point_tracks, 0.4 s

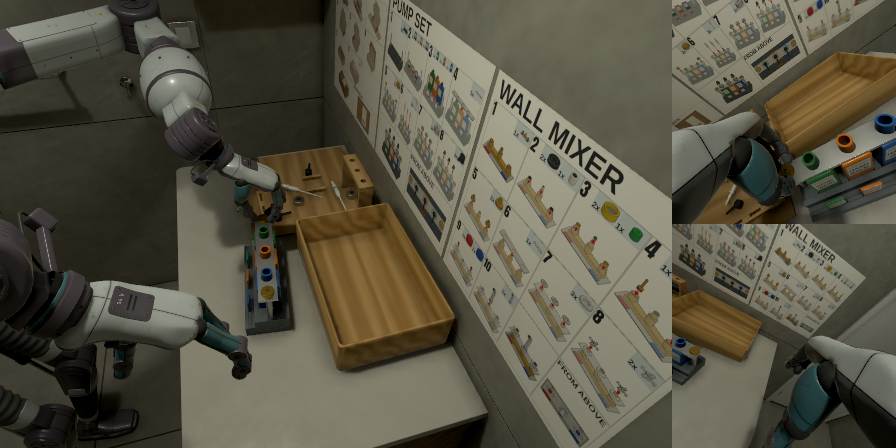R -196 176 534, -2 72 69, 99 -7 9, 119, tips 21 -14 152, 30 130 154, 6 130 154. L -180 -23 1012, -4 72 69, -96 15 -22, 17, tips 23 -40 153, 34 -80 155, 9 -76 154. Camera 1711, 2 -72 -69
0: (153.7, 305.9, 0.451)
1: (123.4, 366.9, 0.527)
2: (236.1, 356.0, 0.541)
3: (0.021, -0.014, 0.152)
4: (0.030, 0.130, 0.154)
5: (0.006, 0.130, 0.154)
10: (255.9, 173.4, 0.929)
11: (252.5, 214.6, 1.008)
12: (268.0, 212.3, 1.016)
13: (0.023, -0.040, 0.153)
14: (0.034, -0.080, 0.155)
15: (0.009, -0.076, 0.154)

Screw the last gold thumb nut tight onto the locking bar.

0: (154.9, 308.2, 0.451)
1: (124.1, 368.9, 0.527)
2: (236.9, 358.0, 0.540)
5: (0.006, 0.130, 0.155)
10: (255.9, 172.5, 0.928)
11: (256.7, 211.8, 1.013)
12: (264.6, 214.3, 1.008)
13: (0.022, -0.048, 0.151)
14: (0.032, -0.073, 0.153)
15: (0.009, -0.072, 0.153)
